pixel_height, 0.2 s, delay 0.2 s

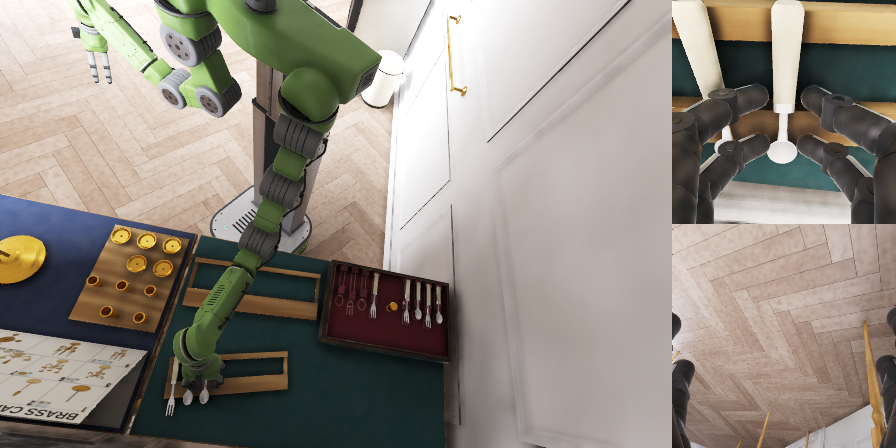R -637 911 982, -28 95 13, 33 23 -92, 126, tips 18 -74 147, 18 74 147, -18 74 147, -18 -74 147. L -141 1074 -17, 2 95 -32, 100 0 6, 20, tips 18 18 147, 18 -18 147, -18 -17 146, -18 17 147. Base. Camera 1100, 20 88 43, 97 -22 0

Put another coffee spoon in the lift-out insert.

R098060188 L205379025500500500490t500495500i500505500m500504501r500495500 B500500500
